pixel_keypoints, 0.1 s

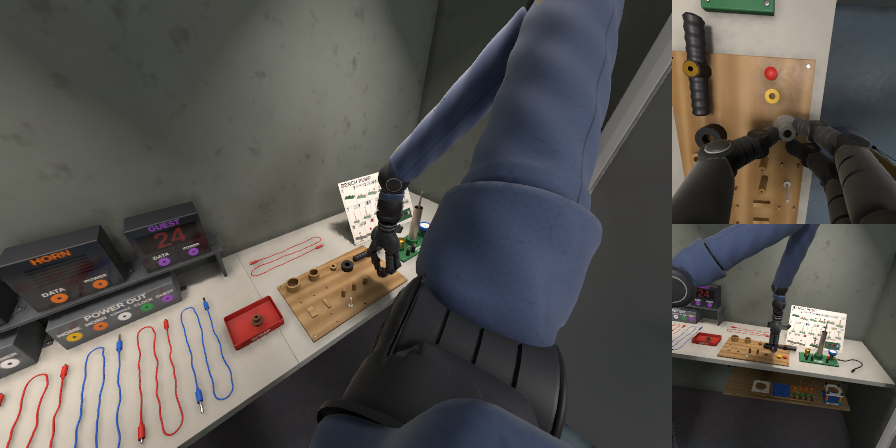R 164 160 872, 0 83 56, 59 45 -67, 10, tips 0 -17 177, 15 20 179, -15 13 177. Base. Head -57 33. Camera 701, 0 -83 -55

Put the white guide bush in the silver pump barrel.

R548522501543559497547563506t500504499i500496498m500500500 B500500500
